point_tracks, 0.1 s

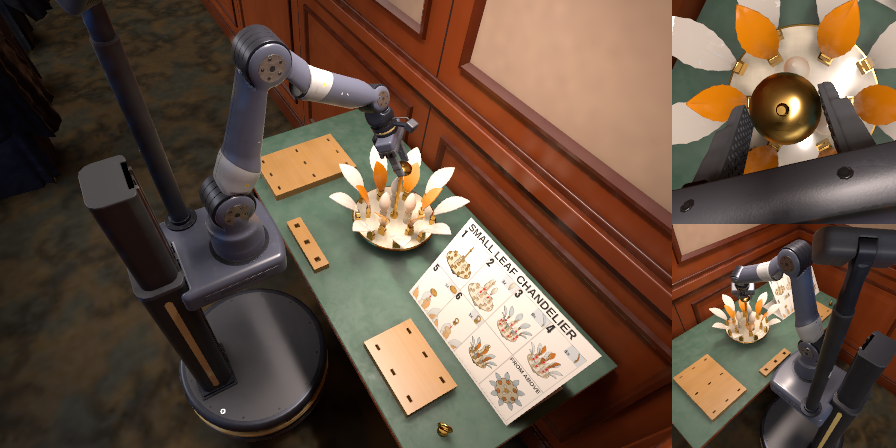R 187 -167 1220, 43 67 61, -29 74 -61, 53. Base. Camera 1096, 1 -63 -78
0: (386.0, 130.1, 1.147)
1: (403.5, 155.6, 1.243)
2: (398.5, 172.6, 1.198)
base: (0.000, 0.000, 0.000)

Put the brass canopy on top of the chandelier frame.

0: (385.3, 133.5, 1.156)
1: (402.0, 161.1, 1.245)
2: (398.6, 172.7, 1.214)
